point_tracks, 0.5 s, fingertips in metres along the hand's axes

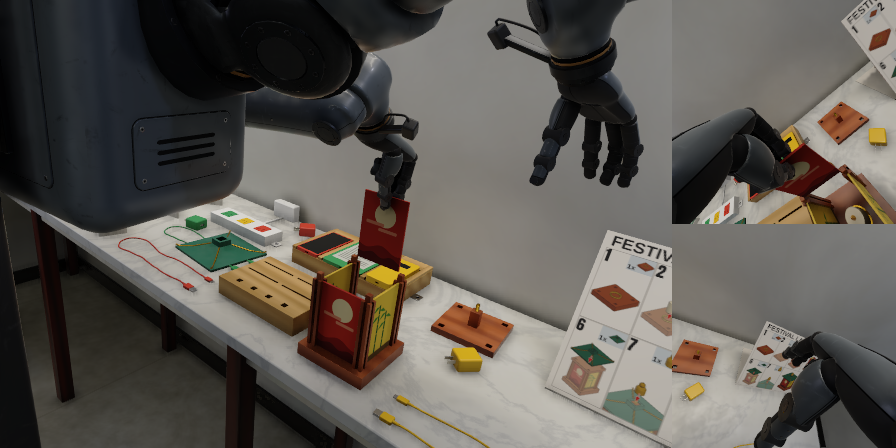R 300 -65 609, -10 93 36, 88 -9 46, 96, tips 17 -13 122, 29 106 123, 6 107 125, -18 107 121. L 90 -40 808, -12 90 42, -63 26 -73, 0, tips 16 -38 123, 24 -54 125, 6 -54 124, -13 -42 57. Base. Camera 537, 10 -93 -36
0: (597.9, 74.9, 0.566)
1: (538.8, 174.3, 0.582)
2: (598.2, 170.8, 0.636)
3 thumb: (0.017, -0.013, 0.122)
4 index: (0.029, 0.106, 0.123)
5 middle: (0.006, 0.107, 0.125)
6 ring: (-0.018, 0.107, 0.121)
10: (400.7, 129.8, 0.757)
11: (384.8, 200.6, 0.800)
12: (391.3, 198.0, 0.815)
13 thumb: (0.016, -0.038, 0.123)
14 index: (0.024, -0.054, 0.125)
15 middle: (0.006, -0.054, 0.124)
16 ring: (-0.013, -0.042, 0.057)
base: (0.000, 0.000, 0.000)

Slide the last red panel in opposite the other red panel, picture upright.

0: (597.5, 74.6, 0.566)
1: (538.5, 174.0, 0.582)
2: (597.8, 170.5, 0.636)
10: (398.5, 142.8, 0.764)
11: (383.0, 212.3, 0.808)
12: (389.5, 209.4, 0.822)
13 thumb: (0.018, -0.052, 0.118)
14 index: (0.023, -0.045, 0.122)
15 middle: (0.006, -0.047, 0.121)
16 ring: (-0.013, -0.041, 0.058)
